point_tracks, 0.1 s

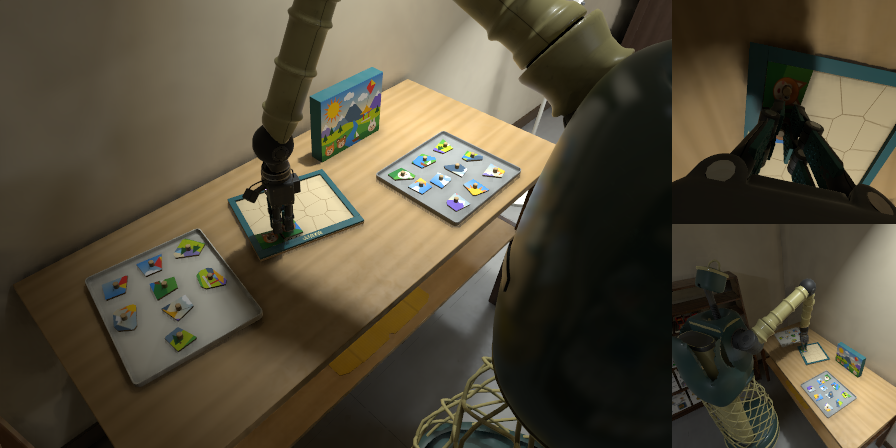R -131 -3 1170, 0 72 70, -37 -65 67, 11. Base. Camera 859, 0 -72 -69
0: (276.7, 183.6, 1.087)
1: (282.8, 226.1, 1.160)
2: (279.1, 217.9, 1.180)
base: (0.000, 0.000, 0.000)

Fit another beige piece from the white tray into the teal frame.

0: (276.8, 185.7, 1.090)
1: (282.2, 226.4, 1.167)
2: (279.8, 221.1, 1.180)
